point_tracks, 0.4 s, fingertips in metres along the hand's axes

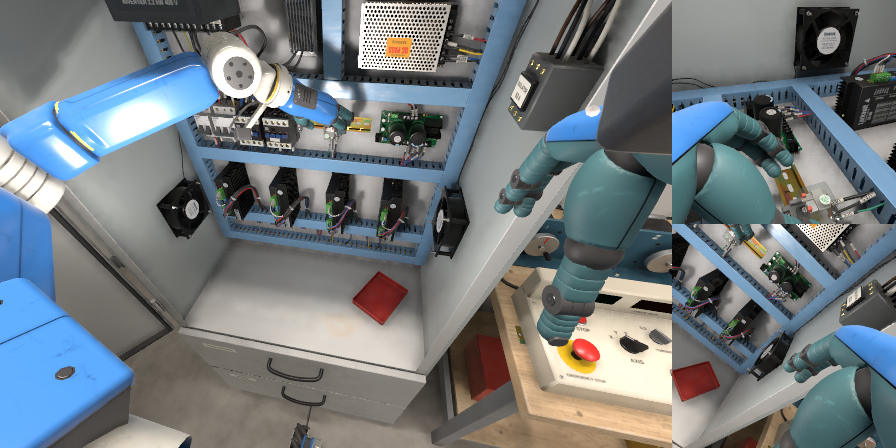R 146 21 201, 0 71 70, 24 -68 69, 96, tips 15 -12 123, 21 106 124, 4 106 125. L -22 -207 564, 14 -3 99, -98 -13 14, 52, tips 15 -13 125, 21 -80 125, 4 -81 125. Base. Camera 1492, 0 -71 -70
0: (669.2, 74.6, 0.117)
1: (555.1, 322.6, 0.161)
2: (511.9, 202.2, 0.241)
3 thumb: (0.015, -0.012, 0.123)
4 index: (0.021, 0.106, 0.124)
5 middle: (0.004, 0.106, 0.125)
10: (311.4, 101.4, 0.446)
11: (308.0, 123.8, 0.569)
12: (341.3, 126.5, 0.559)
13 thumb: (0.015, -0.013, 0.125)
14 index: (0.021, -0.080, 0.125)
15 middle: (0.004, -0.081, 0.125)
base: (0.000, 0.000, 0.000)

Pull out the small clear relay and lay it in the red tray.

0: (668.0, 74.5, 0.117)
1: (554.8, 321.9, 0.161)
2: (511.6, 202.1, 0.242)
10: (316.3, 107.8, 0.475)
11: (314.2, 127.6, 0.598)
12: (340.8, 130.0, 0.590)
13 thumb: (0.015, -0.019, 0.125)
14 index: (0.021, -0.075, 0.125)
15 middle: (0.004, -0.076, 0.125)
